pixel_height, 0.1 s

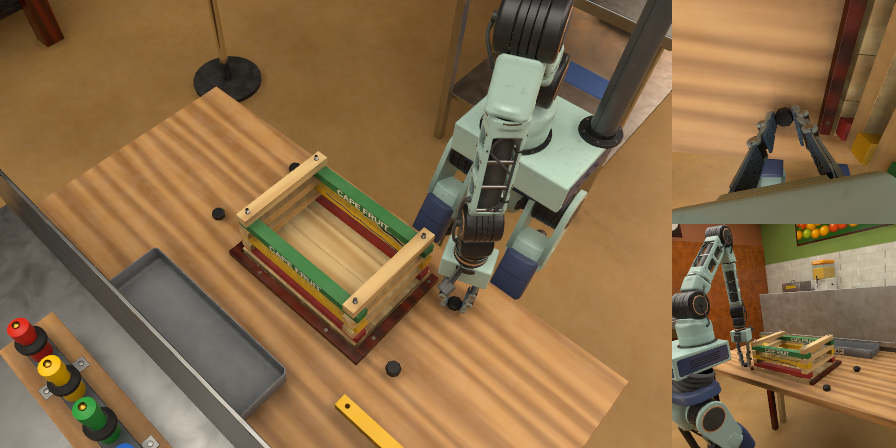R 241 1129 608, 0 100 0, -92 0 39, 28. Base. Camera 1154, -1 81 58, 100 1 0

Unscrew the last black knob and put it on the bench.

R455300025500500500523 B500500500
